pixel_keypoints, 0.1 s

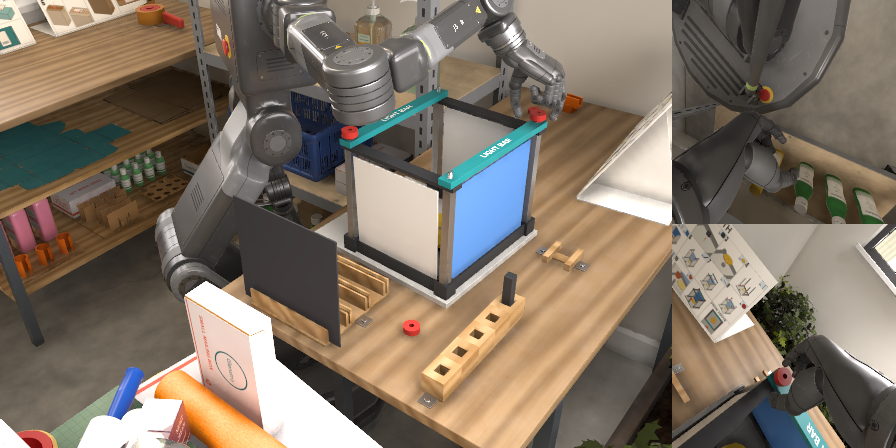R 359 -201 1270, 5 83 55, 96 11 -25, 28, tips 15 17 125, 15 78 125, 6 43 74, -10 40 66, -22 39 60. L -158 31 2193, -7 16 98, -33 -93 13, 27, tips 15 -17 124, 15 -76 126, 7 -44 74, -10 -40 66, -21 -39 59. Base. Camera 1629, -5 -83 -56

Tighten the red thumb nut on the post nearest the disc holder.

R705237500686331499710334500t500500500i500499500m500500500r500500500l500500500 L448505500447505500451522500t500500500i500501500m500500500r500500499l500500500
